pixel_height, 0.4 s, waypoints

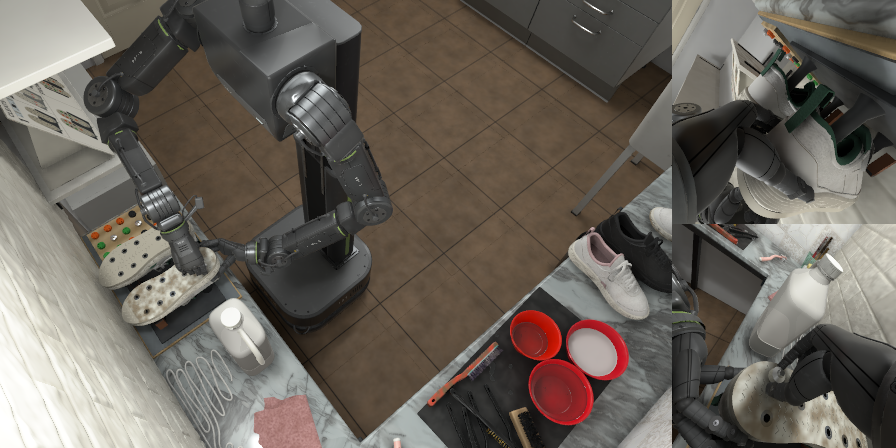R -331 1087 490, 5 100 5, 43 3 -90, 12, tips 14 22 105, 12 56 106, 6 38 58, -9 35 52, -18 34 47. L -345 1147 516, -76 -7 -65, 65 0 -76, 66, tips 13 7 104, 17 -69 106, 4 -73 106, -10 -75 102, -23 -72 92. Base. Camera 1271, 0 87 49, 100 0 0

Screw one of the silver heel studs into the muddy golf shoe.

R202265184500500500491t486508500i512493500m500500500r500500500l500500500 L203265124500500500485t498467502i500517498m500515498r500505500l501502500 B500500500
